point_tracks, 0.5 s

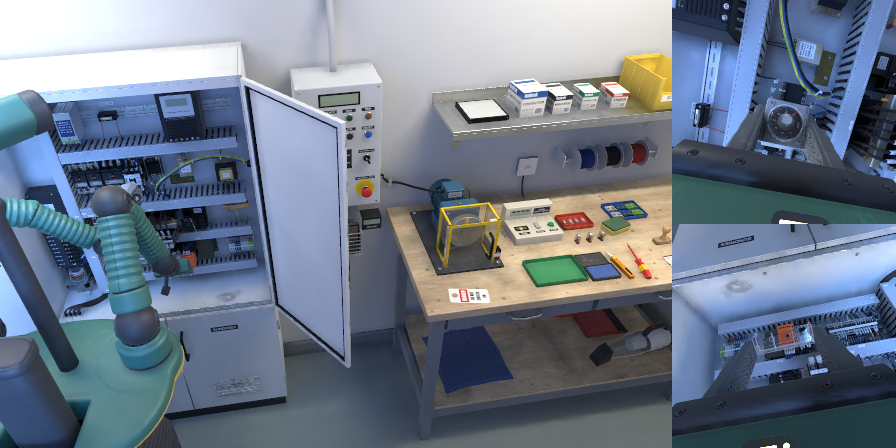R -552 169 1856, -11 20 97, -98 15 -14, 74. L -671 -97 1770, 4 -60 80, 3 80 60, 47. Base. Camera 2259, -3 -80 -60
0: (171.0, 267.1, 1.739)
1: (191.4, 269.0, 1.862)
2: (164.0, 273.2, 1.850)
10: (121.8, 215.3, 1.675)
11: (137.2, 202.3, 1.791)
12: (132.0, 185.6, 1.750)
base: (0.000, 0.000, 0.000)

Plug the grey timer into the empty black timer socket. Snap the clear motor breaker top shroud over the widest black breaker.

0: (171.0, 267.1, 1.739)
1: (190.7, 269.1, 1.862)
2: (164.8, 273.1, 1.850)
10: (116.1, 211.5, 1.682)
11: (138.8, 197.9, 1.791)
12: (134.5, 183.6, 1.756)
